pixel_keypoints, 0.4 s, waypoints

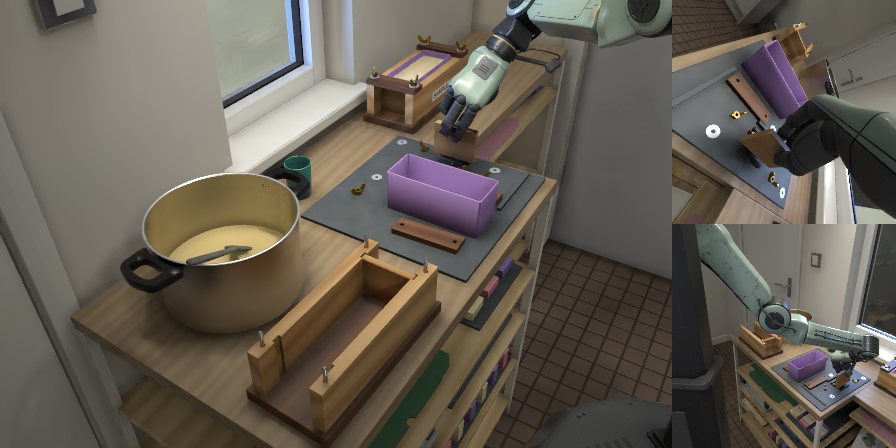R 247 -194 1264, -29 60 74, -58 50 -64, 6, tips 19 43 148, 32 68 150, 8 69 149, -14 50 68. Base. Camera 703, -4 -80 -60

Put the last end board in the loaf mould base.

R640273442614342445609348448t503528489i497485494m499486493r500500500 B500500500
